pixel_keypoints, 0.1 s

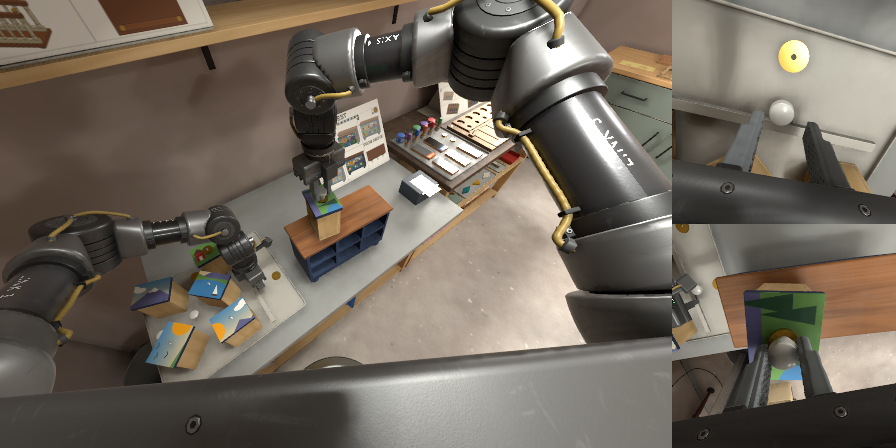R -36 -80 587, 0 59 81, 77 -52 38, 26. L -260 186 771, 0 59 80, 64 62 -46, 40. Base. Camera 795, 0 -59 -81

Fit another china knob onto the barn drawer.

R482393507482454517489451494 L411559510427593509418574508 B500500500
